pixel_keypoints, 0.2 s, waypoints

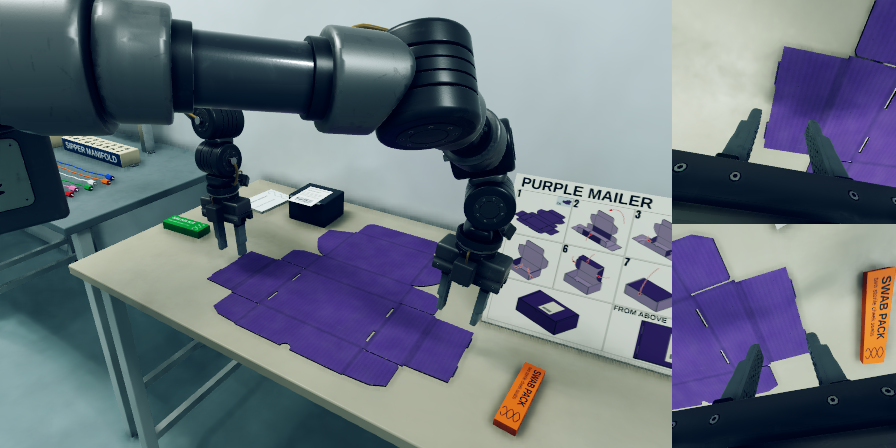R 208 145 761, -9 87 49, 80 35 -48, 50. L -238 51 1024, 4 91 41, 85 19 -50, 50. Base. Camera 567, 2 -89 -45

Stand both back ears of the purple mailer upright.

R637577531602647526640673532 L388466506407544506385534506 B500500500
